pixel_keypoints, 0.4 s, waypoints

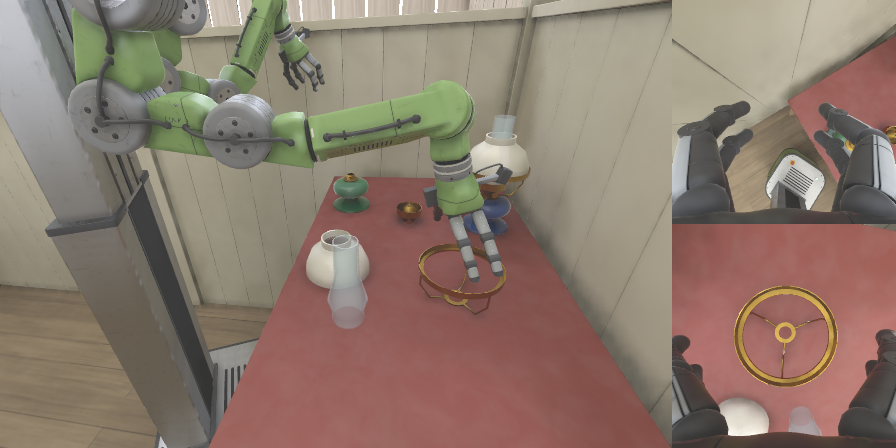R 239 41 617, 30 83 47, 2 49 -87, 126, tips 18 -100 127, 18 99 130, -18 99 130, -18 -101 129. L -92 -467 1094, 36 58 73, 74 30 -60, 76, tips 18 46 147, 18 -46 146, -18 -46 146, -18 46 146. Base. Camera 1277, -5 -87 -49

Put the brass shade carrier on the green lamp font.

R617460511612512509641578512t500501500i500502498m500502498r500500499 L455237500482290497461288503i500500500m500500500r500500500 B500500500
